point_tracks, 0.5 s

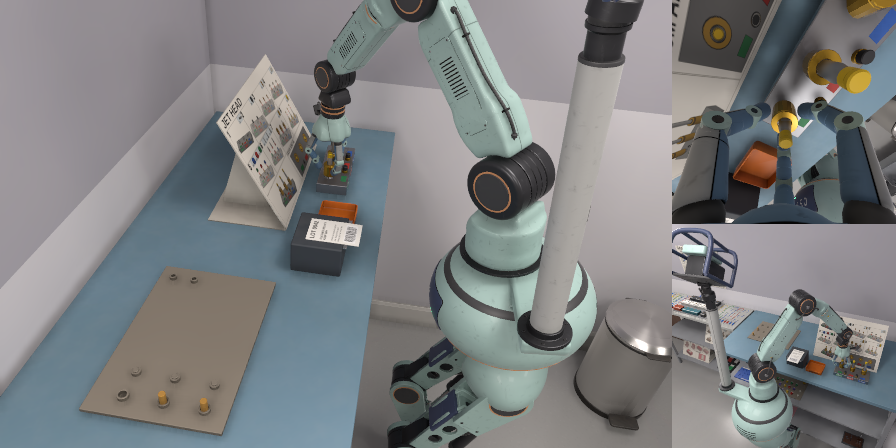R -16 -153 1438, -6 76 64, 99 10 -4, 36, tips 0 -26 147, 22 13 146, -22 13 147. Base. Camera 807, 6 -80 -60
0: (331.0, 123.2, 1.361)
1: (317.9, 162.8, 1.439)
2: (339.4, 164.9, 1.437)
3: (0.000, -0.026, 0.147)
4: (0.022, 0.013, 0.146)
5: (-0.022, 0.013, 0.147)
base: (0.000, 0.000, 0.000)

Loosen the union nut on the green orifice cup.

0: (331.5, 121.9, 1.366)
1: (324.1, 161.3, 1.447)
2: (333.5, 166.2, 1.431)
3: (0.000, -0.021, 0.146)
4: (0.018, 0.010, 0.146)
5: (-0.017, 0.010, 0.146)
